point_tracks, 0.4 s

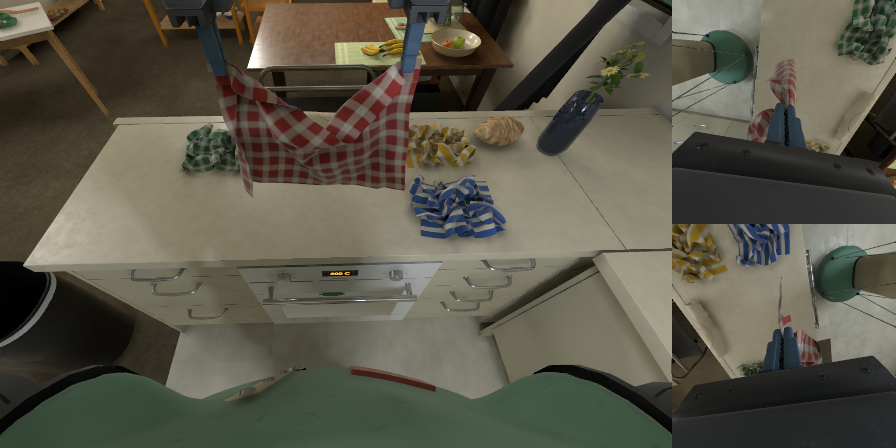R 118 -267 452, 0 57 82, 0 82 -57, 2. L -191 -261 450, 0 57 82, -1 -82 57, 3. Base. Head 0 55. Camera 1583, 0 -57 -82
0: (426.8, -36.7, 0.353)
1: (405.7, 58.1, 0.458)
2: (407.8, 64.8, 0.446)
10: (186.0, -33.4, 0.351)
11: (220.3, 61.0, 0.456)
12: (217.0, 67.8, 0.444)
base: (0.000, 0.000, 0.000)
head: (-0.002, 0.959)

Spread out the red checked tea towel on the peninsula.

0: (426.8, -36.7, 0.353)
1: (405.8, 58.4, 0.458)
2: (407.6, 64.3, 0.446)
10: (185.8, -33.5, 0.351)
11: (220.0, 61.4, 0.456)
12: (217.1, 67.4, 0.444)
